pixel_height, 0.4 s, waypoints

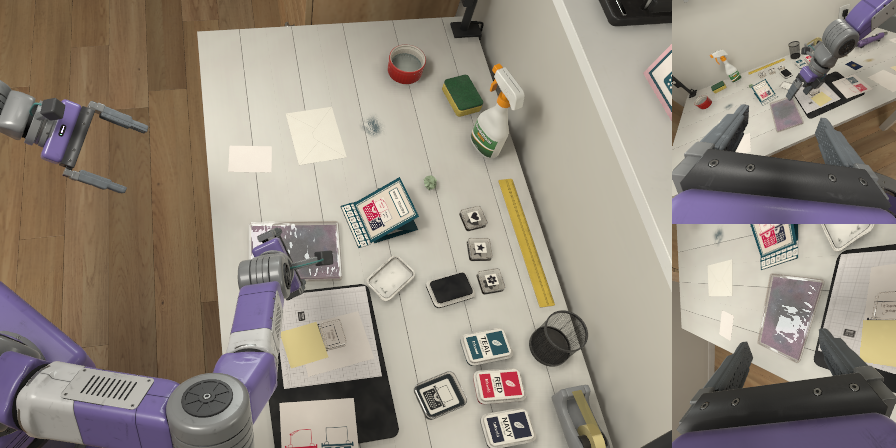R -4 1166 554, 14 82 55, 45 44 -77, 94. L -263 951 624, 89 45 -9, -27 36 -90, 94. Camera 1297, 7 88 48, 100 -8 0

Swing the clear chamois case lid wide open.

R285253124507508512500
